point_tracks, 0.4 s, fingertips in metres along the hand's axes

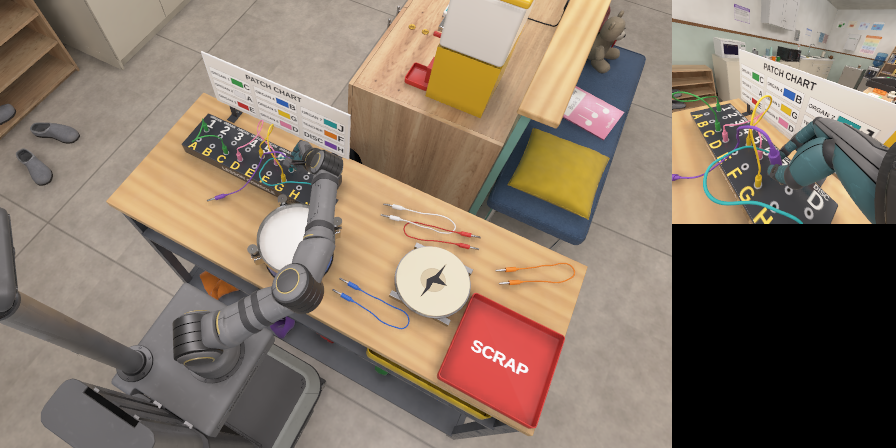R -126 -176 1278, -56 32 76, 10 -89 45, 3, tips 13 28 104, 13 49 106, 6 38 53. Base. Camera 1259, 0 -45 -89
0: (312.3, 140.5, 1.186)
1: (289.5, 163.7, 1.273)
2: (290.7, 157.0, 1.283)
3 thumb: (0.013, 0.028, 0.104)
4 index: (0.013, 0.049, 0.106)
5 middle: (0.006, 0.038, 0.053)
base: (0.000, 0.000, 0.000)

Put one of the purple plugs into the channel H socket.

0: (326.7, 156.7, 1.258)
1: (296.1, 173.4, 1.328)
2: (296.9, 167.7, 1.337)
3 thumb: (0.014, 0.040, 0.100)
4 index: (0.015, 0.036, 0.101)
